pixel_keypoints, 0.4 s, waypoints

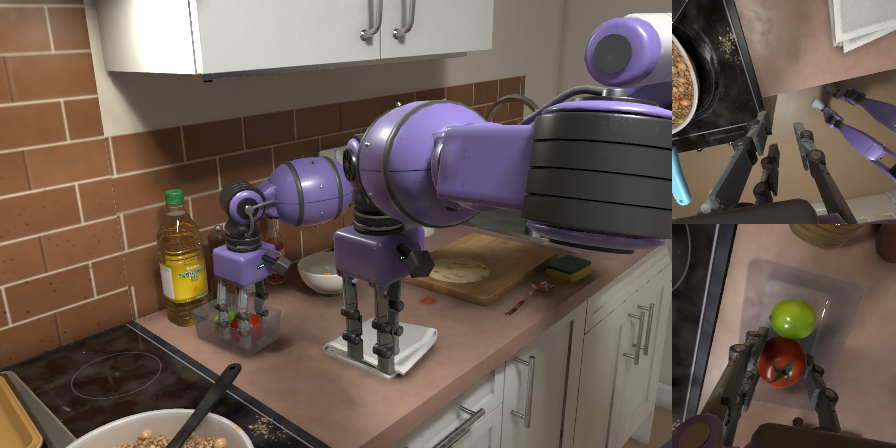R -168 195 1139, -1 94 34, 60 -26 76, 55. L 59 161 793, 3 95 30, 71 -24 66, 30. Camera 562, -4 -95 -30

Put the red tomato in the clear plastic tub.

R409565500397663498426638502 L542553500555669500531689499
